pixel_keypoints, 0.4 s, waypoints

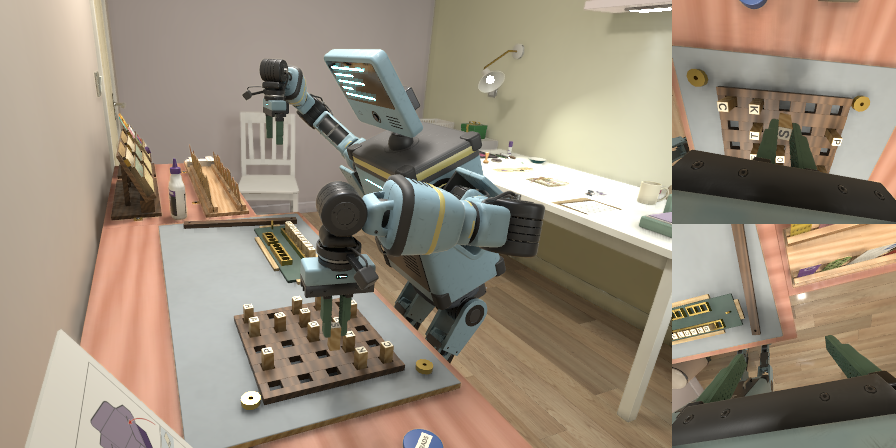R -202 -283 1471, -4 94 35, -39 -33 86, 110. L -2 172 744, -5 94 34, -97 4 -25, 16. Base. Camera 1509, 4 -94 -35

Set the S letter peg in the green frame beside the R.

R438314500 L490494583482586585494587574 B500500500
